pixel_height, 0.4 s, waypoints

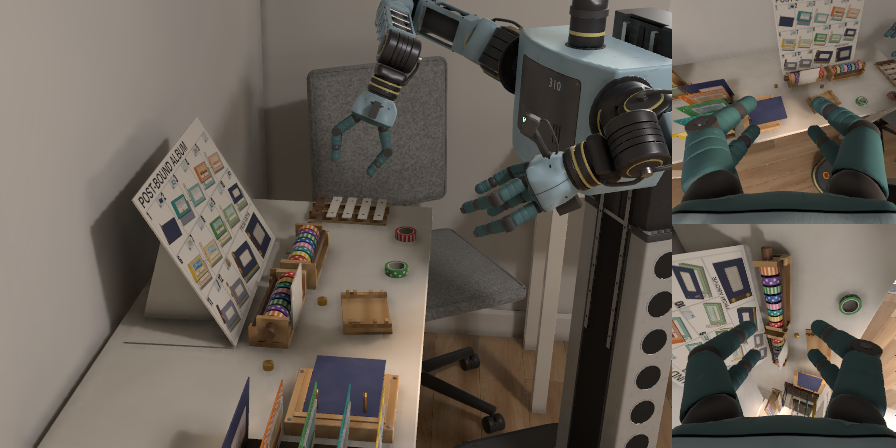R 34 605 1608, -37 91 -20, 93 34 -16, 56, tips 18 -36 131, 19 36 131, -19 36 131, -19 -36 131. L 202 497 1138, -79 53 32, 37 0 93, 56, tips 19 36 131, 19 -36 131, -19 -36 131, -19 36 131. Base. Camera 814, 0 42 91, 100 0 0

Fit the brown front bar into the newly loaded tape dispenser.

done
